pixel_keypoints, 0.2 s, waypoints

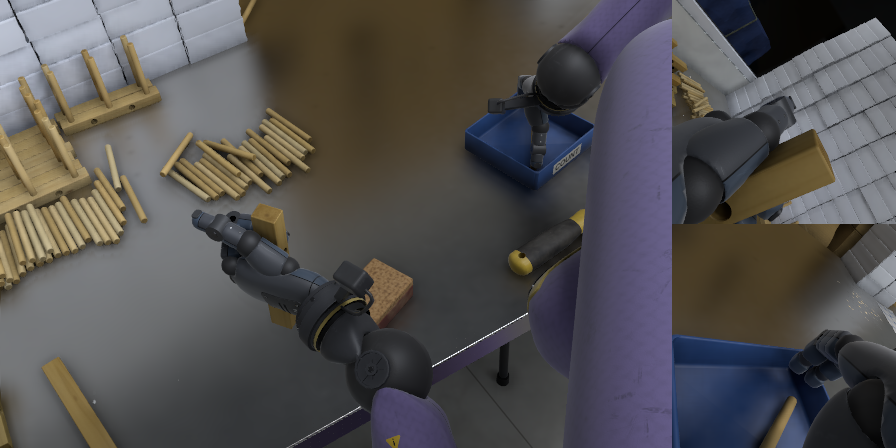R 274 -130 1075, 10 65 75, 8 -76 65, 83, tips 17 -24 96, 26 105 99, 7 105 99. L -71 -20 715, -9 -86 50, 97 -19 -17, 0, tips 59 -81 67, 26 -25 63, 7 -25 63. Camera 1515, -10 -67 -74

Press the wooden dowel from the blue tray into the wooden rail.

R702261504t500500500i500500500m500499500 L429645500t500501501i500500491m500500490
